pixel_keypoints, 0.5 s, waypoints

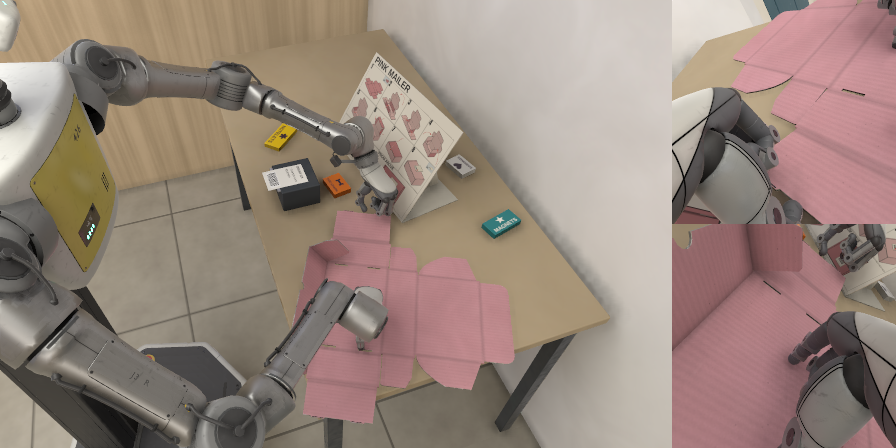R 59 230 1220, 1 65 76, 15 -75 64, 73, tips 9 -10 133, 16 112 134, 7 47 80, -11 43 72. L 101 -21 1404, -13 74 66, -79 -48 39, 11, tips 15 -19 122, 22 -45 69, 7 -47 80, -11 -43 72. Base. Camera 1884, 0 -66 -75

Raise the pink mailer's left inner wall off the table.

R524609511519672514524629506t502515504i503486504m500500500r500500500 L542456517531494525538501529t500500500i500501500m500500500r500500500
